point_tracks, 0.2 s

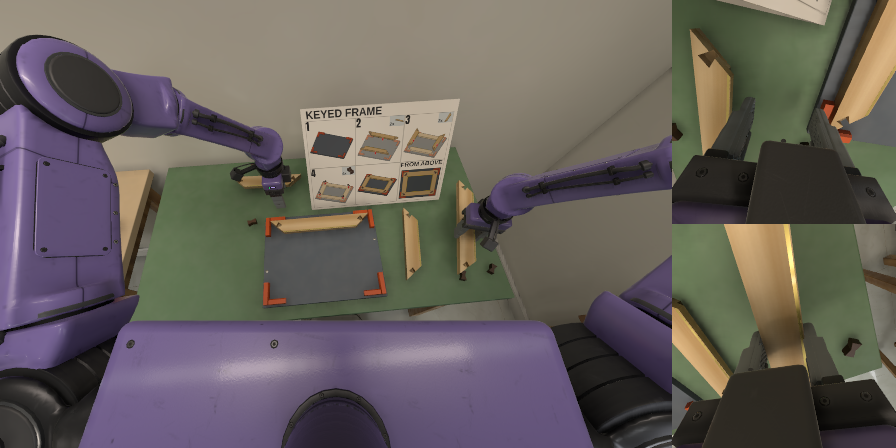R 368 28 698, 0 43 90, 98 18 -8, 41. L -169 -89 756, 0 44 90, 10 89 -44, 62. Base. Head 0 64. Camera 708, 0 -44 -90
0: (490.0, 213.0, 0.589)
1: (454.8, 230.9, 0.700)
2: (477.2, 234.8, 0.695)
10: (270.3, 168.5, 0.648)
11: (279.6, 205.3, 0.738)
12: (279.5, 182.5, 0.774)
base: (0.000, 0.000, 0.000)
head: (0.000, 1.119)

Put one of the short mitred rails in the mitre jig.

0: (471.8, 231.3, 0.568)
1: (440.5, 249.0, 0.676)
2: (459.5, 249.5, 0.675)
10: (256.5, 151.9, 0.672)
11: (266.6, 189.5, 0.761)
12: (267.9, 168.1, 0.797)
